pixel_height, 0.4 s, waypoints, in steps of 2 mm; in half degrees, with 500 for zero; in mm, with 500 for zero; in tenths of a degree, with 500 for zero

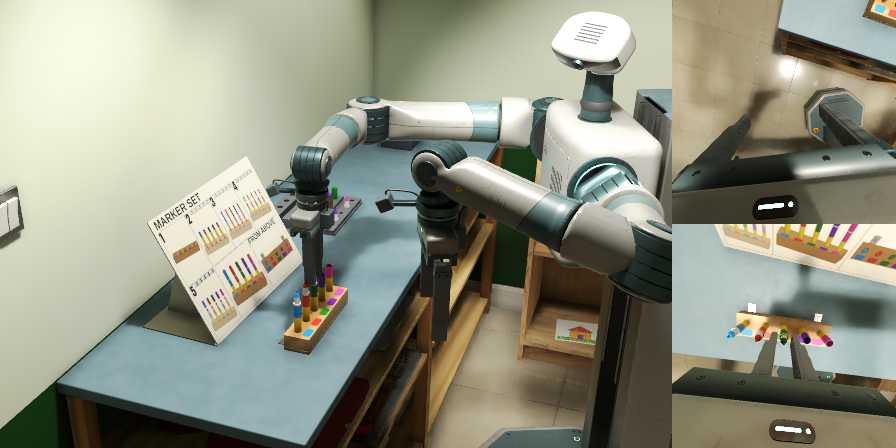R -52 911 1665, 0 100 0, 36 0 93, 25. L 159 755 1254, 0 100 0, -4 0 100, 128. Base. Camera 1836, 0 43 90, 100 0 0

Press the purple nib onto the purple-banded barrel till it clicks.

R314238496500500500500 L432310541500500500500
